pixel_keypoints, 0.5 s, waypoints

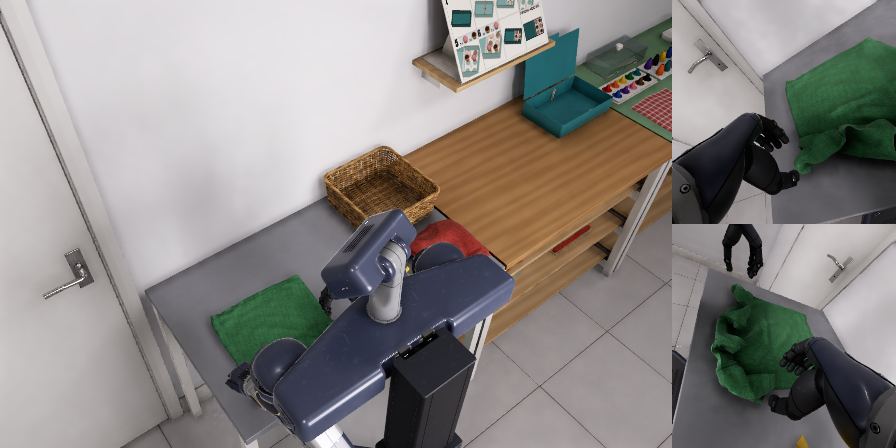R 11 251 1820, -6 73 68, -100 0 -8, 46, tips 15 16 124, 21 77 125, 4 77 125, -13 78 122, -28 80 109. L -219 431 1673, 4 59 81, 68 58 -45, 44, tips 15 -17 125, 21 -76 126, 4 -76 125, -12 -77 121, -28 -79 109. Base. Camera 2389, 0 -69 -73

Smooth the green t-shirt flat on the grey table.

R496602515506632522486647513t500500500i500500500m500500500r500499500l500499500 L414718519430759515411735516t500500500i500500500m500500500r500500500l500500500 B500500500
